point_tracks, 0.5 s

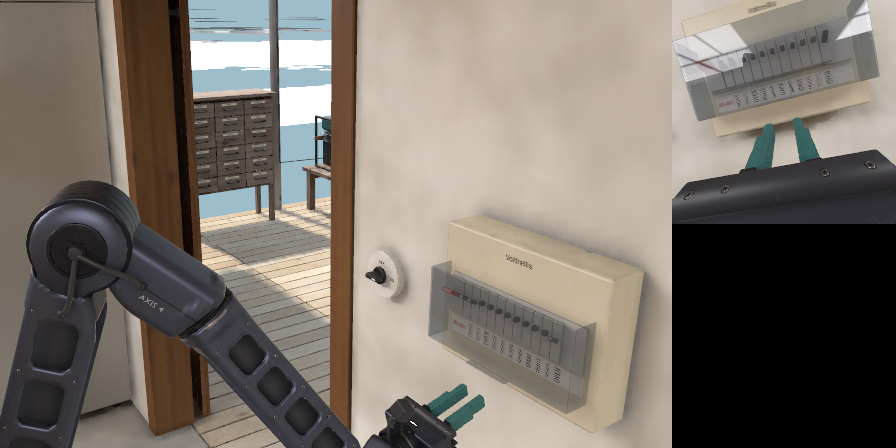R 205 270 1093, 81 -42 42, 55 27 -79, 27. Camera 1841, 1 -95 -30
0: (408.3, 439.7, 1.043)
1: (456.8, 390.4, 1.112)
2: (478.1, 404.6, 1.075)

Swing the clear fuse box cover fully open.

0: (433.9, 439.0, 1.063)
1: (478.2, 386.4, 1.129)
2: (500.1, 399.7, 1.092)
